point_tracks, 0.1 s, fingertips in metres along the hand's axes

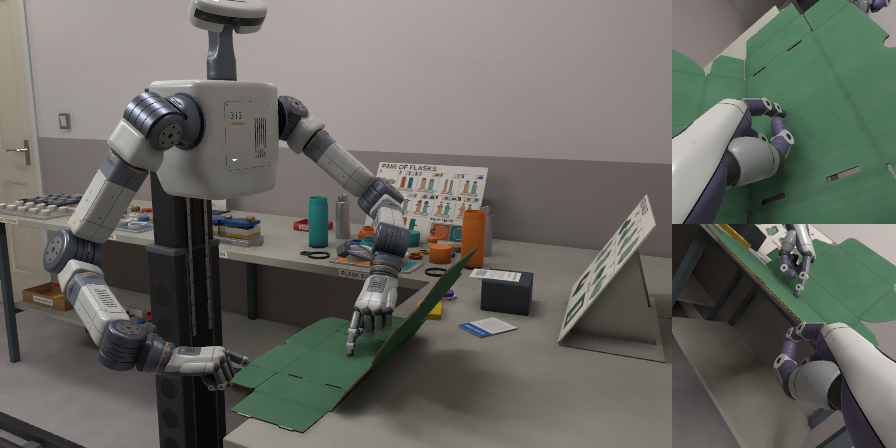R -199 323 1102, 49 84 24, 86 -51 1, 0, tips 33 78 95, 29 109 121, 6 40 64, -10 38 59, -22 37 54. L 63 242 1182, -2 99 16, 35 -14 93, 0, tips 33 -78 94, 29 -111 121, 6 -40 64, -10 -38 59, -22 -37 55. Base. Camera 1280, 0 -98 -20
0: (195.5, 343.5, 1.074)
1: (225.8, 396.0, 1.102)
2: (234.9, 390.6, 1.102)
3 thumb: (0.033, 0.078, 0.095)
4 index: (0.029, 0.109, 0.121)
5 middle: (0.006, 0.040, 0.064)
6 ring: (-0.010, 0.038, 0.059)
7 little: (-0.022, 0.037, 0.054)
10: (367.8, 284.7, 1.163)
11: (367.6, 340.4, 1.191)
12: (364.6, 343.6, 1.172)
13 thumb: (0.033, -0.078, 0.094)
14 index: (0.029, -0.111, 0.121)
15 middle: (0.006, -0.040, 0.064)
16 ring: (-0.010, -0.038, 0.059)
17 little: (-0.022, -0.037, 0.055)
base: (0.000, 0.000, 0.000)

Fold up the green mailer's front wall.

0: (200.3, 337.9, 1.074)
1: (230.4, 390.6, 1.103)
2: (239.5, 385.1, 1.103)
3 thumb: (0.032, 0.078, 0.095)
4 index: (0.029, 0.110, 0.121)
5 middle: (0.005, 0.040, 0.064)
6 ring: (-0.010, 0.037, 0.059)
10: (367.1, 290.1, 1.163)
11: (367.9, 344.5, 1.196)
12: (364.9, 348.2, 1.177)
13 thumb: (0.032, -0.078, 0.095)
14 index: (0.028, -0.101, 0.124)
17 little: (-0.021, -0.037, 0.055)
